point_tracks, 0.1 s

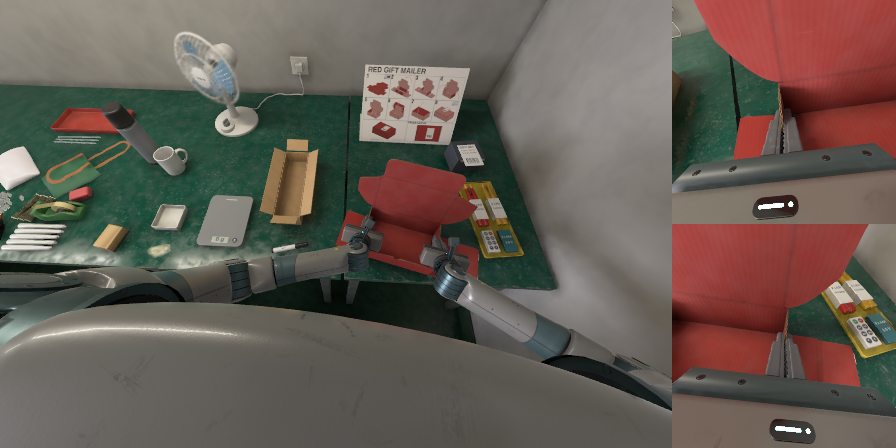R 354 58 851, 23 -34 91, 95 27 -14, 2. L 123 -17 920, 25 -43 87, 95 27 -14, 2. Base. Camera 831, 0 -47 -88
0: (441.7, 255.4, 0.742)
1: (432.8, 238.6, 0.853)
2: (439.3, 240.4, 0.850)
10: (362.6, 233.3, 0.816)
11: (370.4, 219.2, 0.919)
12: (364.7, 217.6, 0.922)
base: (0.000, 0.000, 0.000)

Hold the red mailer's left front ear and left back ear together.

0: (441.0, 256.7, 0.746)
1: (430.6, 238.7, 0.856)
2: (441.5, 241.8, 0.851)
10: (361.2, 238.0, 0.831)
11: (368.7, 221.6, 0.930)
12: (363.5, 220.3, 0.933)
